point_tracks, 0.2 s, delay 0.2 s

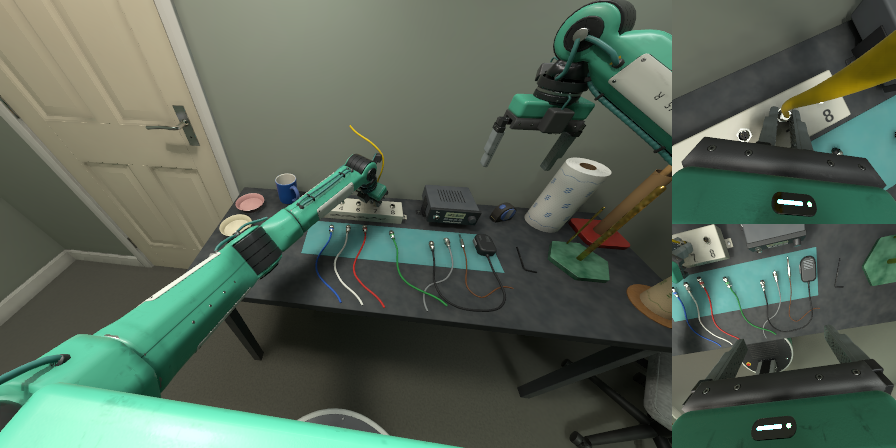R 374 -129 489, 0 72 70, 99 9 -9, 110. L 143 -81 854, 35 37 86, 73 47 -49, 17. Camera 597, 0 -72 -70
0: (552.8, 97.5, 0.405)
1: (482.7, 158.7, 0.494)
2: (549.3, 162.6, 0.483)
10: (366.7, 183.9, 0.751)
11: (378.6, 202.9, 0.845)
12: (370.2, 198.6, 0.863)

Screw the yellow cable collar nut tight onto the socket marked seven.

0: (552.8, 97.6, 0.405)
1: (482.8, 158.7, 0.494)
2: (549.4, 162.6, 0.483)
10: (360.3, 177.5, 0.778)
11: (375.7, 203.3, 0.845)
12: (373.2, 197.5, 0.868)
